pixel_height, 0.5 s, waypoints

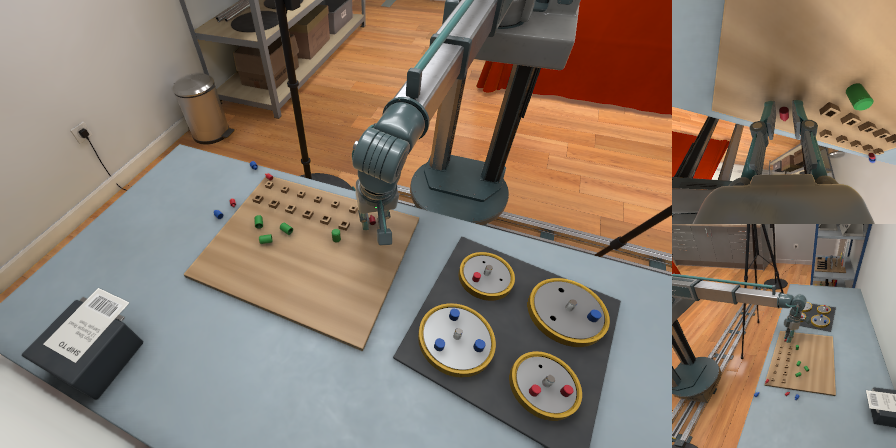R 37 603 533, -3 97 26, -99 0 -12, 22. Base. Camera 633, -5 75 66, 100 7 0

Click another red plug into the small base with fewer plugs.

R373220029500500500478 B500500500
